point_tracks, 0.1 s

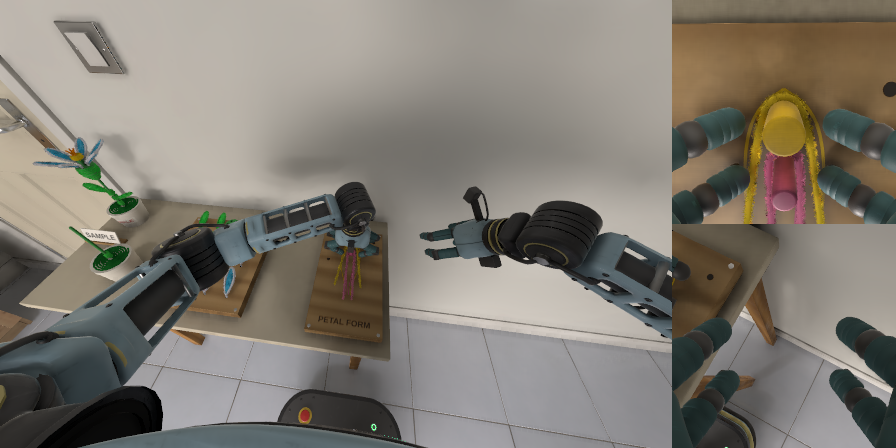R 238 34 508, -22 9 97, 94 -26 23, 60, tips 19 -38 131, 19 38 131, -19 38 131, -19 -37 131. L 44 70 634, 4 49 87, 99 11 -10, 38, tips 19 27 111, 19 -27 112, -19 -27 112, -19 27 112. Base. Head 7 48. Camera 523, 0 -66 -75
0: (487.8, 236.4, 0.391)
1: (426.1, 243.1, 0.499)
2: (455.7, 233.3, 0.517)
3: (0.019, -0.038, 0.131)
4: (0.019, 0.038, 0.131)
5: (-0.019, 0.038, 0.131)
6: (-0.019, -0.037, 0.131)
10: (352.2, 227.9, 0.530)
11: (361.1, 249.2, 0.632)
12: (340.6, 246.7, 0.637)
13: (0.019, 0.027, 0.111)
14: (0.019, -0.027, 0.112)
15: (-0.019, -0.027, 0.112)
16: (-0.019, 0.027, 0.112)
base: (0.000, 0.000, 0.000)
head: (0.125, 0.846)

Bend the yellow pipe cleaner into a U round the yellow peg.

0: (487.4, 236.1, 0.392)
1: (425.8, 243.0, 0.499)
2: (455.6, 233.1, 0.518)
5: (-0.019, 0.037, 0.132)
6: (-0.019, -0.038, 0.131)
10: (347.2, 231.7, 0.529)
11: (357.3, 253.1, 0.629)
12: (337.1, 249.4, 0.637)
15: (-0.019, -0.030, 0.113)
16: (-0.019, 0.031, 0.114)
head: (0.123, 0.846)
